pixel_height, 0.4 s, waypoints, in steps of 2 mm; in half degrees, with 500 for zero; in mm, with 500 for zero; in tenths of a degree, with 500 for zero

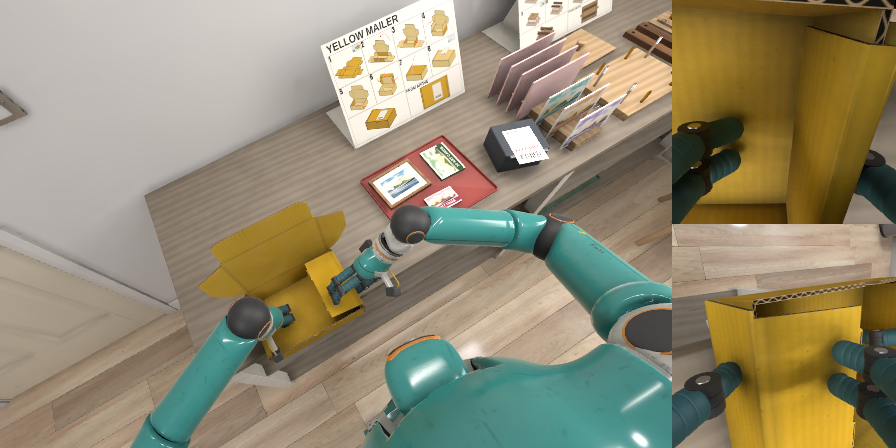R -50 734 216, -55 78 -29, -69 -62 -37, 55, tips 0 -35 145, 12 38 146, -12 36 146. L -241 785 152, -15 98 12, -87 -7 -48, 55, tips 0 37 145, 12 -33 146, -12 -36 146. Base. Camera 1609, -9 88 47, 99 11 0

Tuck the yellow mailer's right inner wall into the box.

R346296422529503464495t500502500i500498500m500496500 L269327408499500502508t500500500i500485503m500500500 B500500500
